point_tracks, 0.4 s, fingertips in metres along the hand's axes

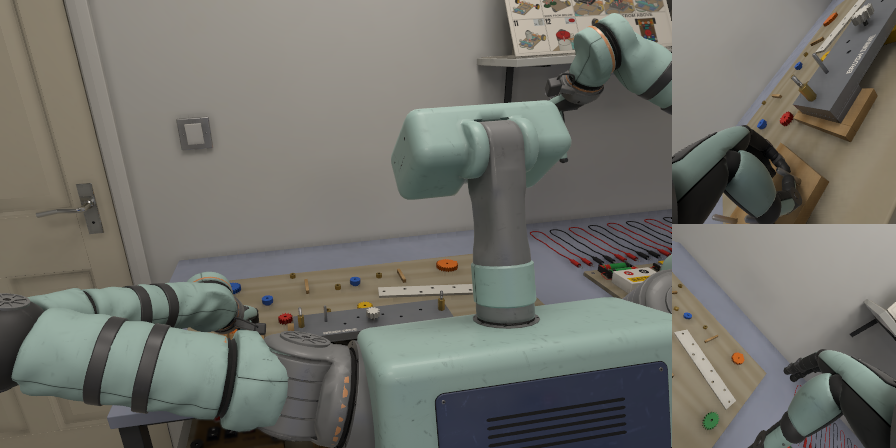R 385 -132 826, 6 93 35, -14 -34 93, 81, tips 13 -10 103, 18 89 104, 3 90 105. L -161 234 862, 7 89 44, -13 45 -89, 0, tips 14 -30 91, 16 -45 92, 5 -36 62. Base. Camera 1382, -6 -93 -36
0: (553.6, 82.1, 0.784)
1: (562.7, 156.4, 0.779)
2: (531.2, 145.6, 0.873)
3 thumb: (0.013, -0.010, 0.103)
4 index: (0.018, 0.089, 0.104)
5 middle: (0.003, 0.090, 0.105)
10: (240.5, 293.8, 0.809)
11: (249.0, 349.4, 0.853)
12: (252.1, 342.2, 0.871)
13 thumb: (0.014, -0.030, 0.091)
14 index: (0.016, -0.045, 0.092)
15 middle: (0.005, -0.036, 0.062)
base: (0.000, 0.000, 0.000)

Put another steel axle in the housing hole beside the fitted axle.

0: (553.4, 82.2, 0.784)
1: (562.5, 156.4, 0.780)
2: (531.0, 145.6, 0.873)
10: (240.2, 292.6, 0.809)
11: (248.7, 348.3, 0.853)
12: (251.8, 341.1, 0.871)
13 thumb: (0.015, -0.033, 0.089)
14 index: (0.017, -0.043, 0.090)
15 middle: (0.005, -0.037, 0.058)
